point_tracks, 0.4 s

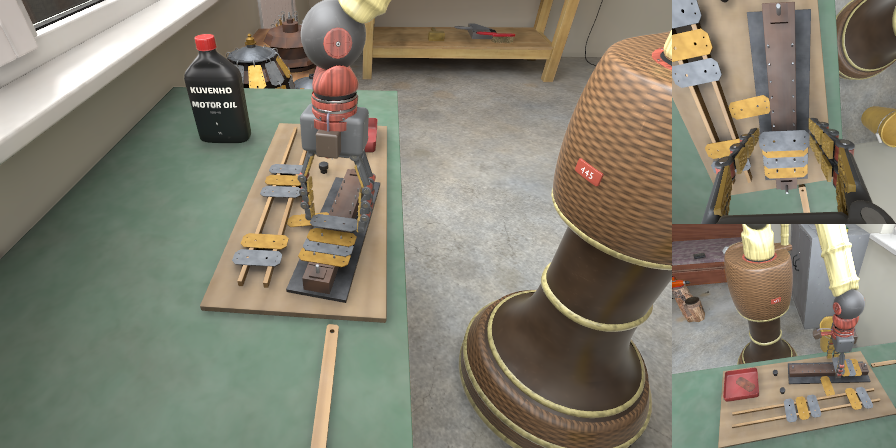R 0 -19 686, 1 80 61, 97 14 -20, 79. Camera 504, -2 -76 -65
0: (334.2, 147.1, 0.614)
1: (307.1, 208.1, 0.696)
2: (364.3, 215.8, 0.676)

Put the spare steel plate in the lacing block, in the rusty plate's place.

0: (335.1, 148.6, 0.616)
1: (308.9, 209.3, 0.698)
2: (363.5, 216.9, 0.679)
